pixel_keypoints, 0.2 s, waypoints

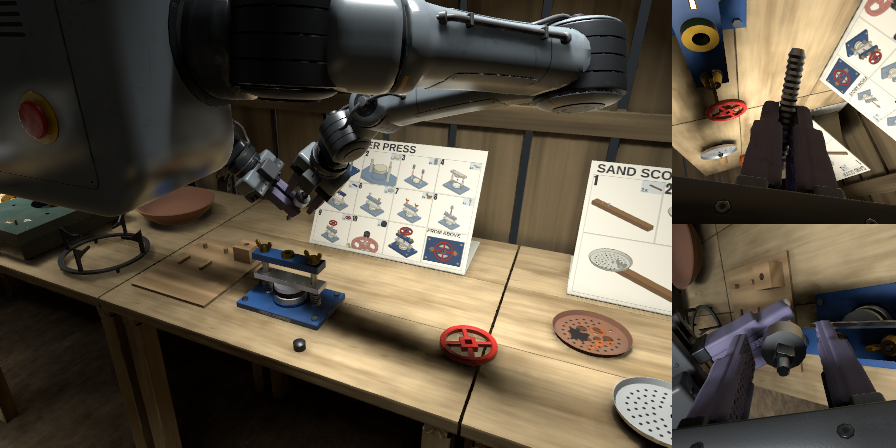R -66 -54 958, -39 43 82, 72 69 -2, 48. L -86 -35 996, 70 63 34, 38 -73 56, 11. Base. Camera 595, -2 -91 -42

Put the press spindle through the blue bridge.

R487412503453442503478477503 L415415500460467498456478503 B500500500
